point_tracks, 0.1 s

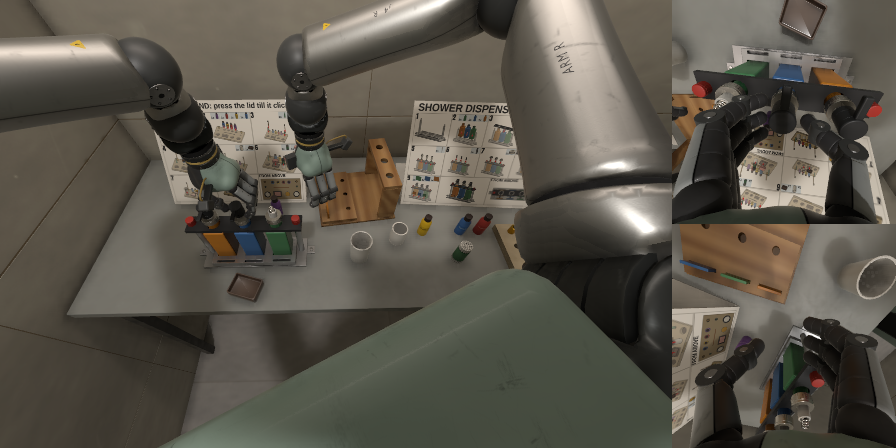R -53 -85 666, 0 58 82, 50 71 -50, 45, tips 0 -32 145, 23 30 146, 0 30 146, -23 30 147. L -224 -42 596, 7 52 85, -100 7 4, 38, tips 0 29 145, 23 -27 146, 0 -27 146, -23 -26 146. Base. Head -26 55. Camera 666, 0 -57 -82
0: (310.3, 151.3, 0.568)
1: (308.2, 181.3, 0.682)
2: (320.1, 197.8, 0.650)
3: (0.000, -0.032, 0.145)
4: (0.023, 0.030, 0.146)
5: (0.000, 0.030, 0.146)
6: (-0.023, 0.030, 0.147)
10: (210.3, 167.3, 0.494)
11: (222.8, 205.4, 0.597)
12: (248.2, 203.6, 0.595)
13: (0.000, 0.029, 0.145)
14: (0.023, -0.027, 0.146)
15: (0.000, -0.027, 0.146)
16: (-0.023, -0.026, 0.146)
base: (0.000, 0.000, 0.000)
head: (-0.446, 0.959)

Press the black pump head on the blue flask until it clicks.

0: (310.2, 151.4, 0.568)
1: (308.3, 181.4, 0.683)
2: (320.0, 197.8, 0.651)
3: (0.000, -0.032, 0.144)
6: (-0.023, 0.031, 0.146)
10: (207.1, 160.5, 0.480)
11: (221.7, 200.6, 0.583)
12: (245.2, 198.9, 0.581)
13: (0.000, 0.025, 0.144)
14: (0.023, -0.026, 0.146)
15: (0.000, -0.026, 0.146)
16: (-0.023, -0.025, 0.146)
